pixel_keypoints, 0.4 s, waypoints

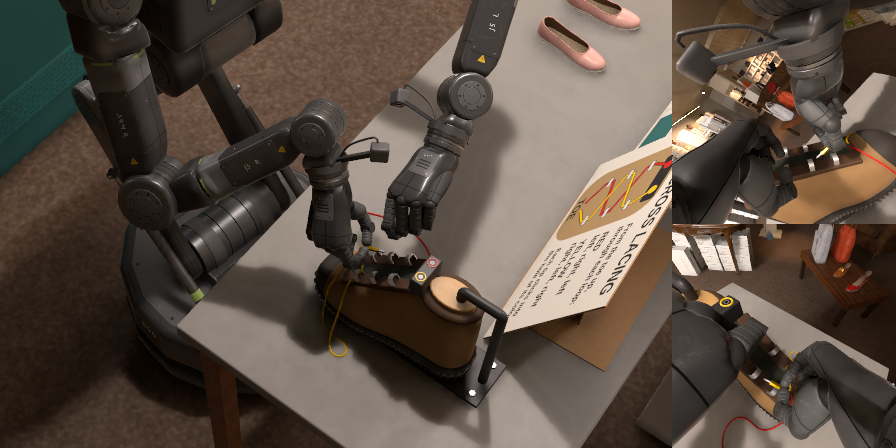R 48 41 1726, 49 44 75, -34 89 -30, 0, tips 18 38 106, 19 52 108, 7 45 63, -10 43 56, -22 42 51. L 105 17 1670, -3 86 51, 62 -39 68, 6, tips 18 -32 106, 18 -62 108, 6 -43 74, -10 -40 66, -22 -39 59. Base. Camera 1591, 3 -55 -84

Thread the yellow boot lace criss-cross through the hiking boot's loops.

R500484501536539500531555499t502512494i503489493m500500500r500500500l500500500 L574410500575510501563522499t500500500i500500500m500500500r500500500l500500500 B500500500
